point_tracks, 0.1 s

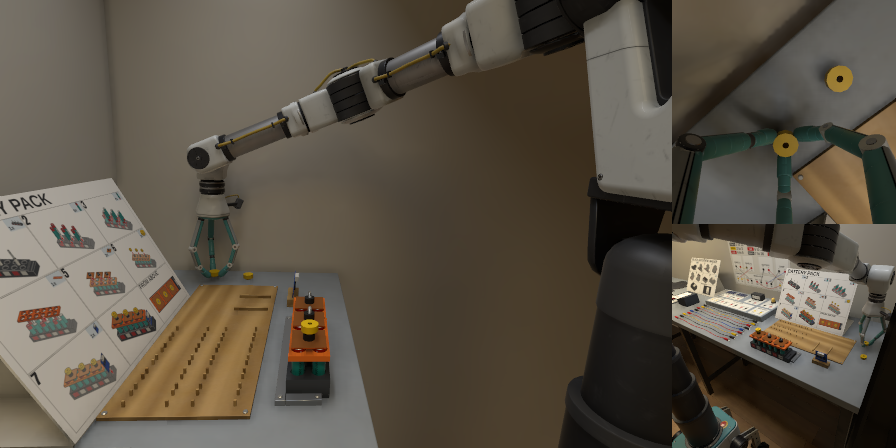R -312 123 937, -5 98 21, 41 21 -89, 19, tips 0 -15 199, 15 9 199, -14 8 199. Base. Camera 351, 5 -98 -21
0: (212.0, 225.2, 0.913)
1: (212.0, 268.6, 0.955)
2: (213.8, 273.6, 0.920)
3: (0.000, -0.015, 0.199)
4: (0.015, 0.009, 0.199)
5: (-0.014, 0.008, 0.199)
base: (0.000, 0.000, 0.000)

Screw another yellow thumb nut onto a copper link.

0: (212.1, 201.2, 0.900)
1: (212.4, 246.9, 0.936)
2: (213.5, 249.6, 0.914)
3: (0.000, -0.003, 0.195)
4: (-0.001, -0.001, 0.192)
5: (0.002, -0.001, 0.193)
